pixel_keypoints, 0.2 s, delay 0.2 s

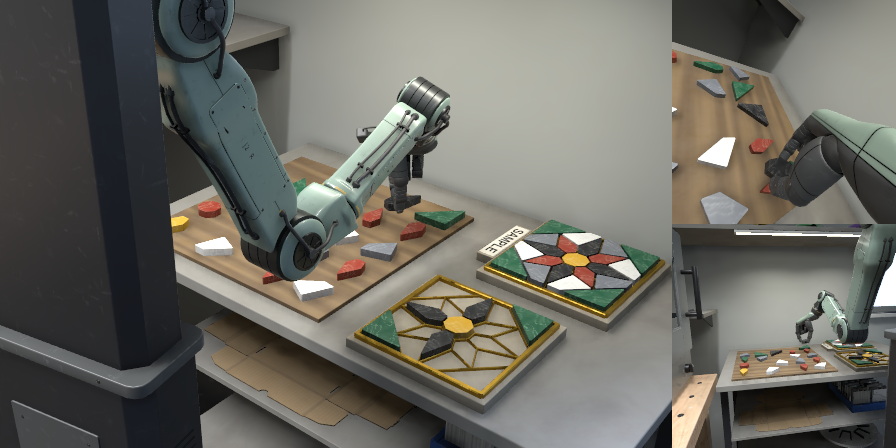R 115 -50 1650, 0 88 48, -5 -48 88, 16, tips 19 31 148, 21 78 150, 8 54 76, -14 51 67. Base. Camera 821, 1 -88 -47

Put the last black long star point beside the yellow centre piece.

R584402447579499453581491445t501511498i501489497m500500501r500499500
